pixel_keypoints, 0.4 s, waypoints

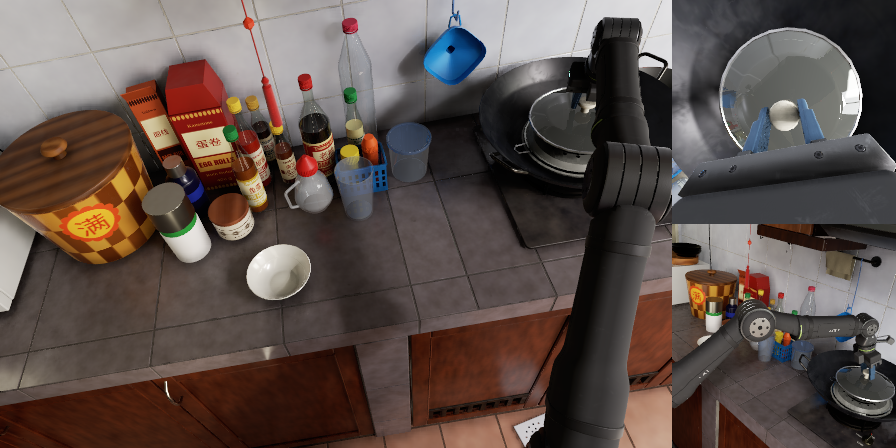R 570 -275 1117, 23 31 92, 95 15 -28, 39. Camera 1821, -13 -61 -78

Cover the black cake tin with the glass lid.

R761276505727320508768324501
